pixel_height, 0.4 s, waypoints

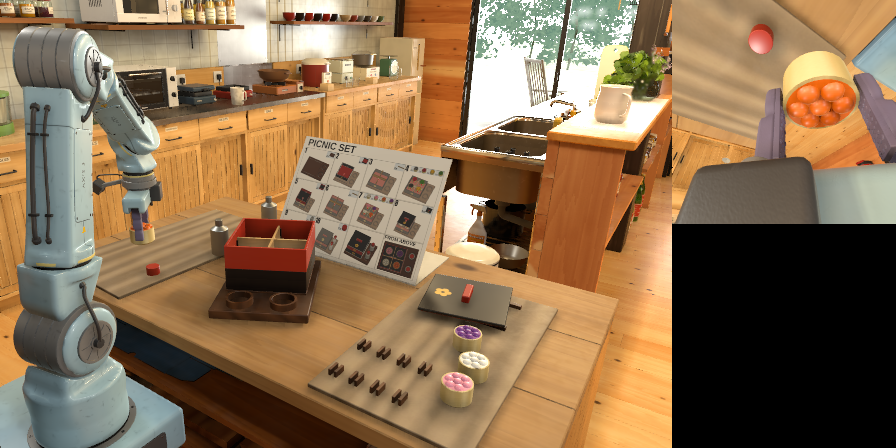R -409 426 1089, 0 100 0, 14 0 -99, 49. Base. Camera 563, 1 36 93, 100 -2 0

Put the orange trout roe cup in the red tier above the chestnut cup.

R203210177499454500498 B500500500
